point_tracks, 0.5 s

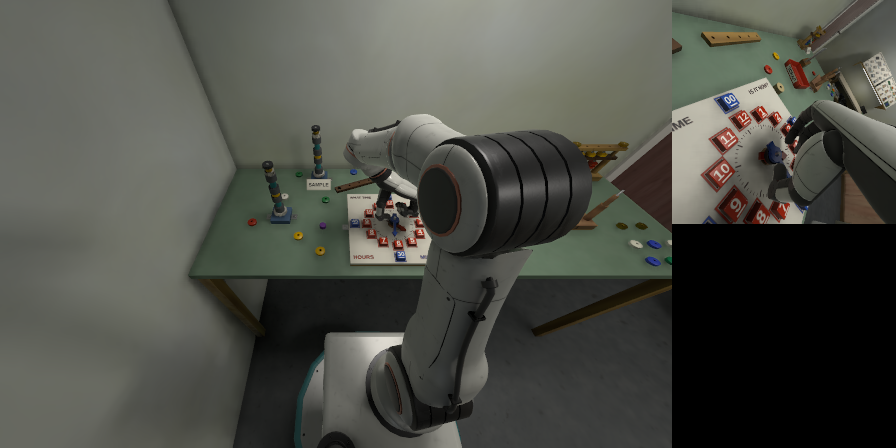R 205 -18 762, 4 81 58, 97 -17 16, 25, tips 24 34 155, 23 99 156, 9 62 105, -14 57 93, -31 55 85. Base. Head 0 50. Camera 1410, 0 -64 -77
0: (399.8, 185.8, 0.692)
1: (389.2, 218.9, 0.758)
2: (401.5, 216.7, 0.765)
3: (0.024, 0.034, 0.155)
4: (0.023, 0.099, 0.156)
5: (0.009, 0.062, 0.105)
6: (-0.014, 0.057, 0.093)
7: (-0.031, 0.055, 0.085)
base: (0.000, 0.000, 0.000)
head: (-0.001, 0.873)

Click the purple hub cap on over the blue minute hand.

0: (403.4, 191.0, 0.676)
1: (390.4, 221.9, 0.752)
2: (403.2, 220.5, 0.757)
6: (-0.014, 0.058, 0.093)
7: (-0.030, 0.055, 0.085)
head: (0.002, 0.874)
